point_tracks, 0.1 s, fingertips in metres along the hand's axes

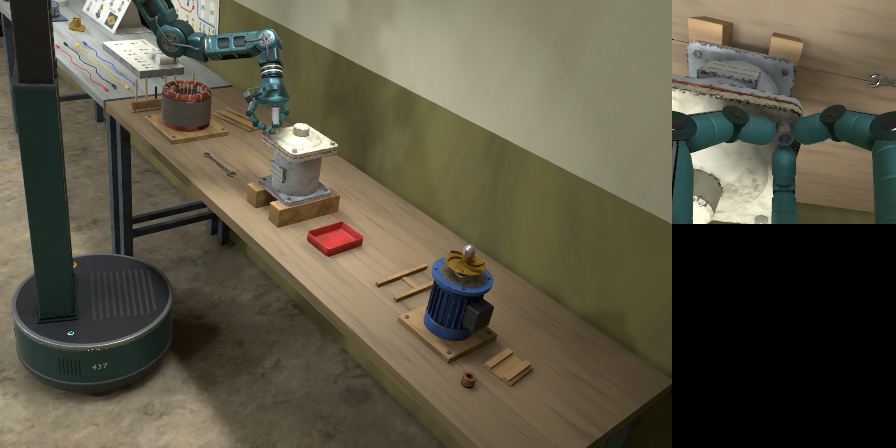R -191 -264 1885, -13 85 51, -33 -52 79, 16, tips 0 -16 136, 14 8 137, -14 8 137. Base. Camera 986, 13 -85 -51
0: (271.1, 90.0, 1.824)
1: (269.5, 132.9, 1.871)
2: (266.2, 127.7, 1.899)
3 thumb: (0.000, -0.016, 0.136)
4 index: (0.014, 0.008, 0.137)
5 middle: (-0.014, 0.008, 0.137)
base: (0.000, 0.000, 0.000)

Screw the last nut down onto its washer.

0: (271.1, 90.0, 1.824)
1: (267.7, 132.1, 1.874)
2: (267.4, 128.3, 1.897)
3 thumb: (0.000, -0.012, 0.137)
4 index: (0.011, 0.006, 0.137)
5 middle: (-0.009, 0.005, 0.137)
